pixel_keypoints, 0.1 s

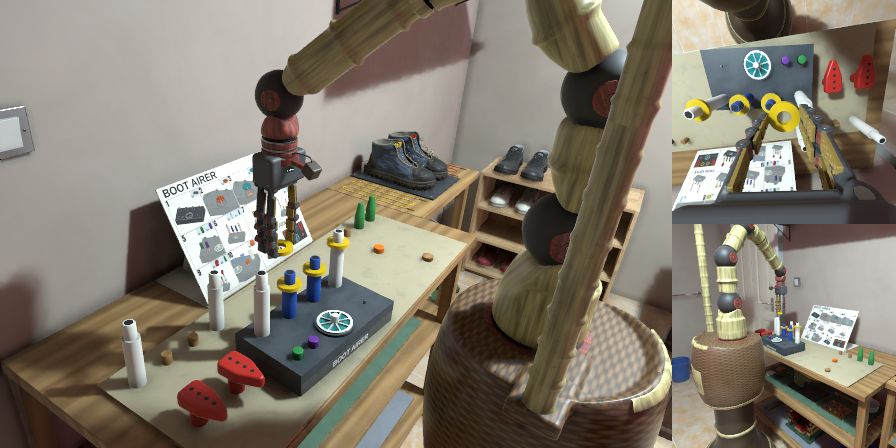R -109 29 980, -5 89 46, -62 33 -71, 50. Camera 741, 6 -89 -45

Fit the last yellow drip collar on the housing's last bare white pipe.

R428453480439532478416549483
